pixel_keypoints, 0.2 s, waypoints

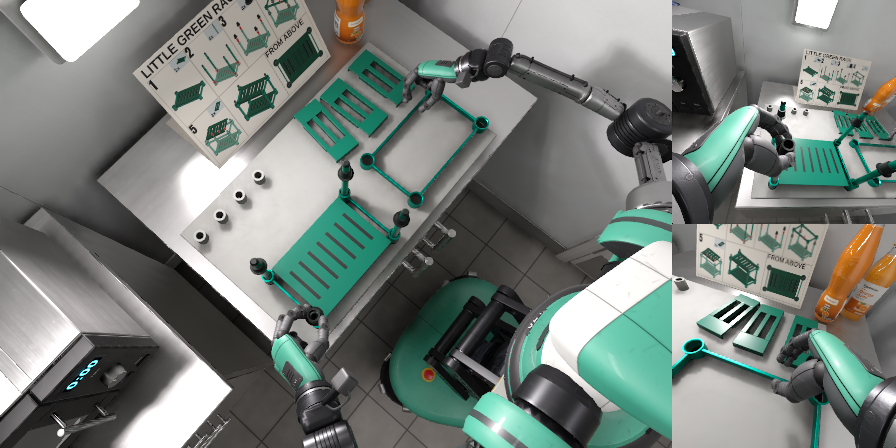R 193 -295 1117, -29 55 78, -75 -64 17, 28, tips 15 26 124, 24 68 125, 6 68 125, -10 41 66, -21 39 59. L -40 162 799, 30 -46 84, 91 40 -10, 18, tips 15 -30 124, 23 -63 125, 6 -64 125, -10 -43 56, -22 -42 51. Base. Camera 1069, 0 -26 -97

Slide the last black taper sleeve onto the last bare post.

R601256500t500500500i500500499m500499500r500500500l500500500 L450711505482641506470633503t501490498i499506498m500504499r500500500l501501500 B500500500
